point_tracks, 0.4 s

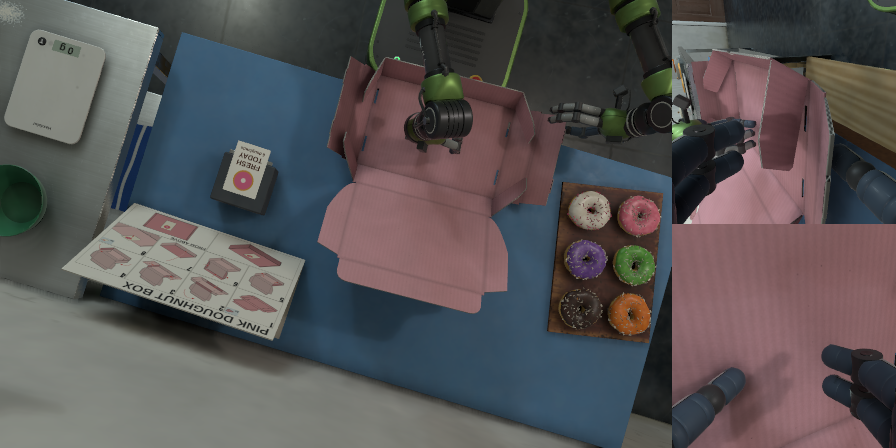R 235 -185 1352, 39 12 91, 90 18 -41, 52, tips 0 -35 145, 12 34 146, -12 34 147. L 493 -226 1302, -85 -14 50, 46 25 85, 56, tips 0 38 145, 12 -35 146, -12 -35 146. Base. Camera 1377, 0 -3 -100
0: (424.5, 128.5, 1.242)
1: (422.6, 140.3, 1.367)
2: (453.0, 144.3, 1.337)
3: (0.000, -0.035, 0.145)
4: (0.012, 0.034, 0.146)
5: (-0.012, 0.034, 0.147)
10: (617.7, 123.6, 1.241)
11: (560.6, 127.6, 1.334)
12: (555.7, 113.7, 1.269)
13: (0.000, 0.038, 0.145)
14: (0.012, -0.035, 0.146)
15: (-0.012, -0.035, 0.146)
base: (0.000, 0.000, 0.000)

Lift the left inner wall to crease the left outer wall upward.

0: (421.6, 129.4, 1.255)
1: (416.1, 140.7, 1.384)
2: (456.4, 145.5, 1.343)
3: (0.000, -0.060, 0.146)
4: (0.012, 0.034, 0.147)
10: (604.7, 134.8, 1.203)
11: (546.7, 137.8, 1.294)
12: (541.3, 124.5, 1.231)
13: (0.000, 0.035, 0.145)
14: (0.012, -0.036, 0.147)
15: (-0.012, -0.036, 0.147)
